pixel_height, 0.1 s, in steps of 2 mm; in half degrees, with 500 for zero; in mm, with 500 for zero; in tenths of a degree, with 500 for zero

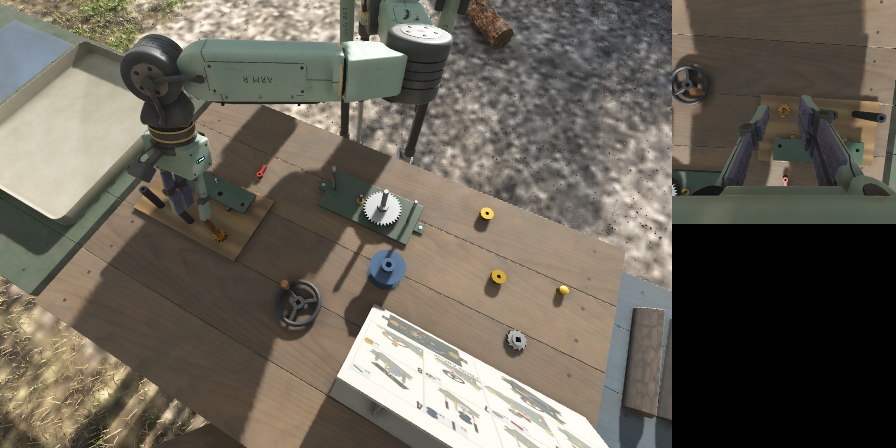R -279 516 275, -15 93 -33, -91 0 42, 38. Base. Camera 1496, -2 91 41, 100 2 0

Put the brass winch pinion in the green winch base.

R194209484 B500500500
